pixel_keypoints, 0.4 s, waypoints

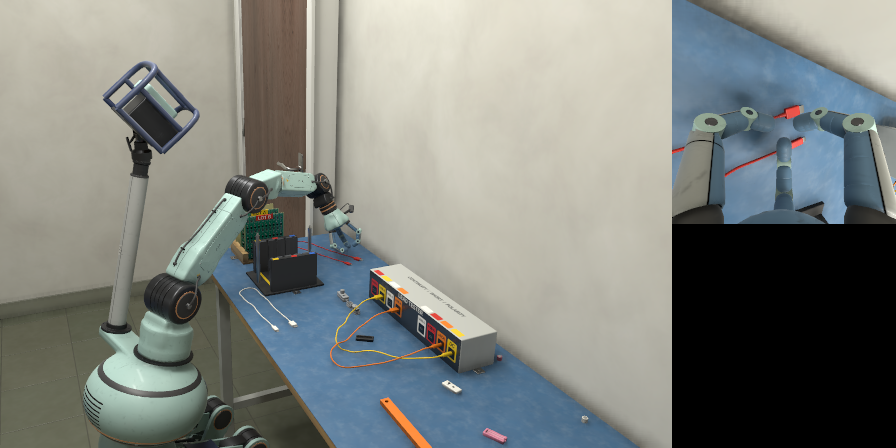R 51 86 2218, 47 87 15, 18 7 -98, 24, tips 0 -20 133, 17 10 133, -17 10 132. Base. Camera 1669, 2 -94 -34

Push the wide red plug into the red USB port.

R502505502517548500519550505i500500500m500500500 B500500500
